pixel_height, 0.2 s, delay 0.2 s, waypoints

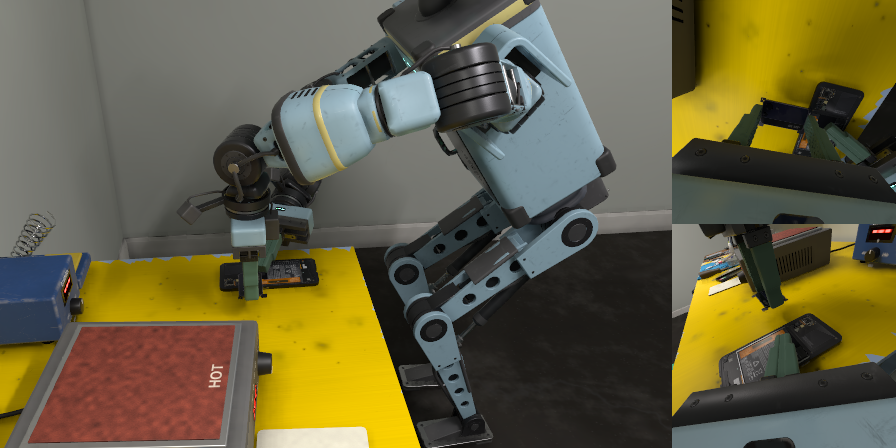R -107 589 882, -24 34 -91, -97 0 25, 0. L -116 555 790, 0 100 0, -15 0 99, 60. Camera 608, 1 50 87, 100 -3 0

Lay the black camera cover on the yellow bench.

R261271002505501499500 L285321043499499500490
